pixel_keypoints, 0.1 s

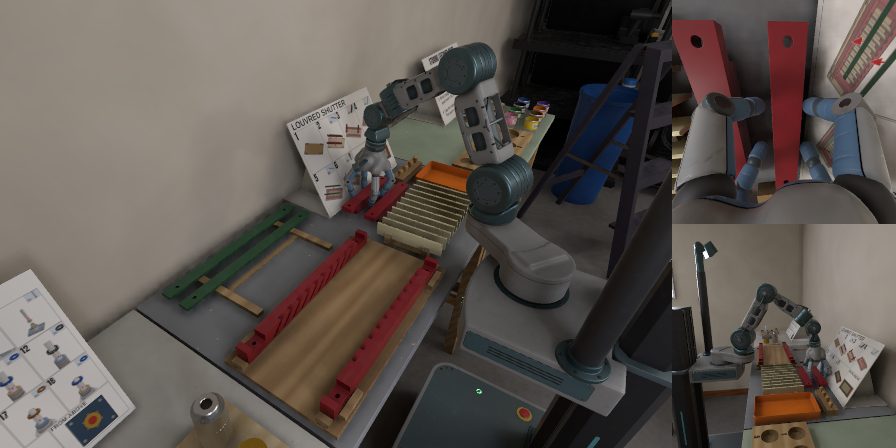R 100 -101 1264, -8 77 63, -17 -64 75, 74, tips 0 -46 158, 46 0 157, 0 46 157, -46 0 157. Base. Camera 696, 1 -81 -59

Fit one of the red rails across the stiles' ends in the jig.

R536402500534463503527440497t500503500i497500500m500497500r503500500 B500500500
